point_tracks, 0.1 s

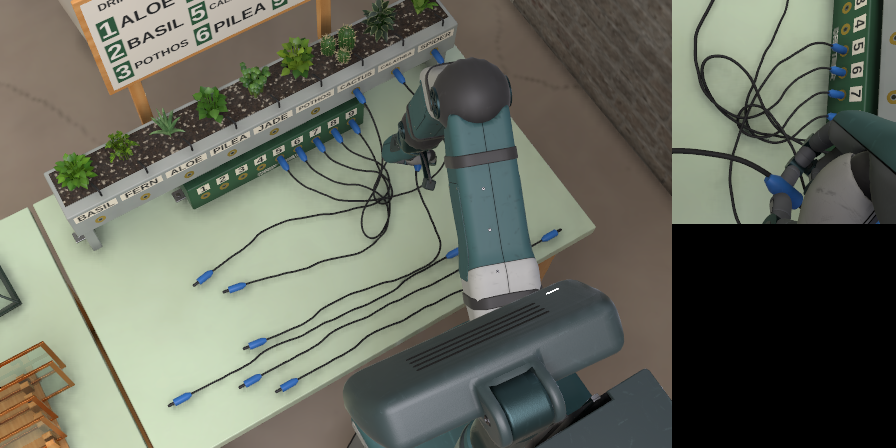R 162 -117 1758, 55 18 82, -82 -8 57, 1, tips 17 35 105, 19 57 107, 7 45 63. Base. Camera 1684, -1 -42 -91
0: (388.6, 145.4, 1.660)
1: (425.1, 161.3, 1.752)
2: (415.5, 160.8, 1.764)
3: (0.017, 0.035, 0.105)
4: (0.019, 0.057, 0.107)
5: (0.007, 0.045, 0.063)
base: (0.000, 0.000, 0.000)

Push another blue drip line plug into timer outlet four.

0: (354.2, 155.7, 1.669)
1: (391.3, 165.3, 1.764)
2: (382.1, 166.7, 1.775)
3: (0.019, 0.049, 0.098)
4: (0.022, 0.042, 0.097)
